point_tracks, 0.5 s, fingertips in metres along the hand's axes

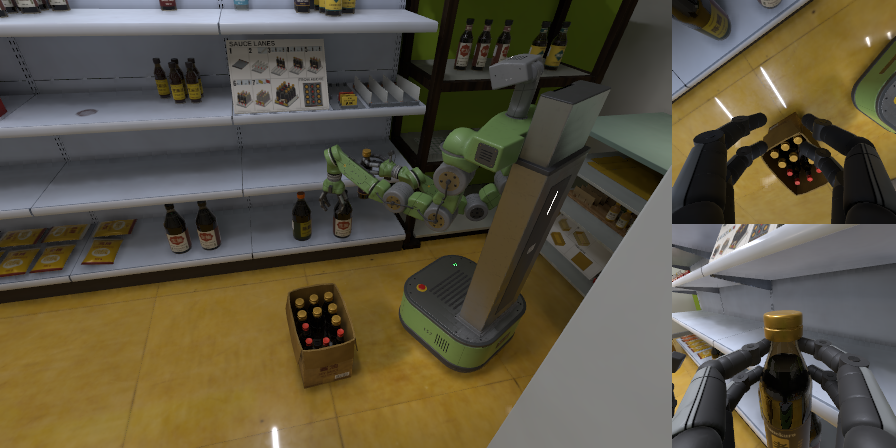R 142 -290 1677, -79 -37 49, 62 -46 64, 24, tips 18 -19 145, 18 21 145, -18 34 146, -18 -31 146. L -13 -73 1616, -3 80 61, 94 23 -25, 38, tips 19 27 147, 18 -27 147, -18 -27 147, -18 27 147. Base. Camera 1489, 3 -80 -60
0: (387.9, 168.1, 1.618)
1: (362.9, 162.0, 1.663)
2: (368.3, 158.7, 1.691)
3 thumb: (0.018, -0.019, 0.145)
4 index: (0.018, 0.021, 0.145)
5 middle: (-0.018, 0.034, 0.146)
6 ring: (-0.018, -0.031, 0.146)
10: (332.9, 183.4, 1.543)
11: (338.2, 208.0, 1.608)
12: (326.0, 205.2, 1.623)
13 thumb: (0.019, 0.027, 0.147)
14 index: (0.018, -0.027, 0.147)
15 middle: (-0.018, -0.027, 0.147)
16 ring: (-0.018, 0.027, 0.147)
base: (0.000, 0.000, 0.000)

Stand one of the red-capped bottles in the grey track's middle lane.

0: (392.0, 139.3, 1.559)
1: (368.6, 132.1, 1.618)
2: (373.0, 130.4, 1.635)
3 thumb: (0.018, 0.009, 0.130)
4 index: (0.018, -0.021, 0.119)
5 middle: (-0.018, -0.017, 0.120)
6 ring: (-0.018, 0.019, 0.119)
10: (331.6, 202.0, 1.507)
11: (336.0, 227.8, 1.564)
12: (326.2, 222.1, 1.594)
14 index: (0.018, -0.028, 0.146)
